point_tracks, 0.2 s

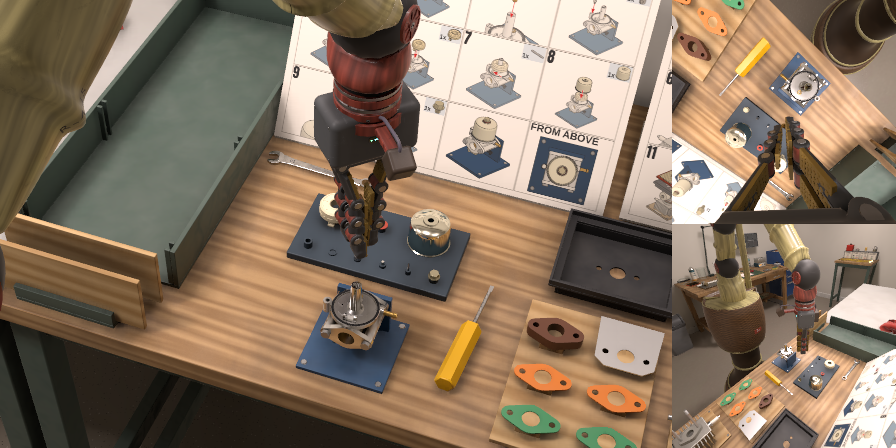R 27 7 1177, -1 70 72, -92 27 -28, 5. Base. Camera 947, 2 -70 -71
0: (364.4, 144.2, 1.091)
1: (371.5, 226.1, 1.180)
2: (350.1, 232.6, 1.174)
base: (0.000, 0.000, 0.000)

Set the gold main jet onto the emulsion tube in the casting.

0: (364.2, 148.9, 1.060)
1: (370.4, 235.7, 1.147)
2: (351.0, 236.8, 1.145)
